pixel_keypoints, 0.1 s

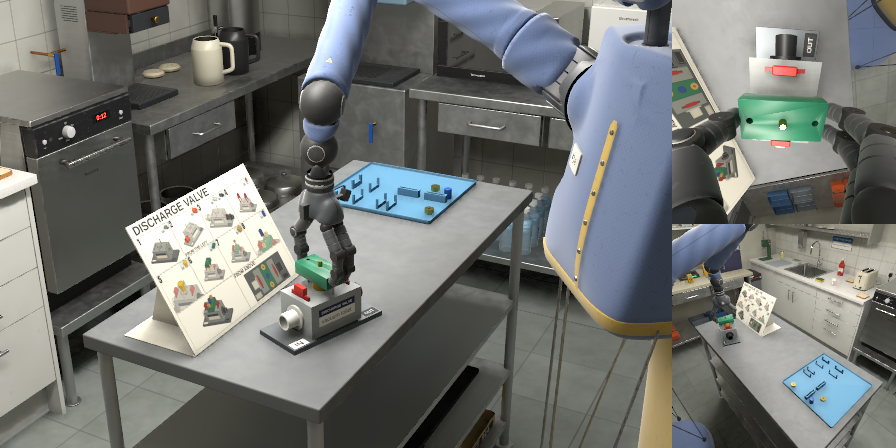R -32 88 1974, 1 91 41, 66 30 -69, 98, tips 0 -62 177, 15 58 178, -15 58 178. Base. Camera 1025, -2 -91 -40

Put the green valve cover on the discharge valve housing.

R484494504470558501500583506t500522499i500483499m500483499 B500500500
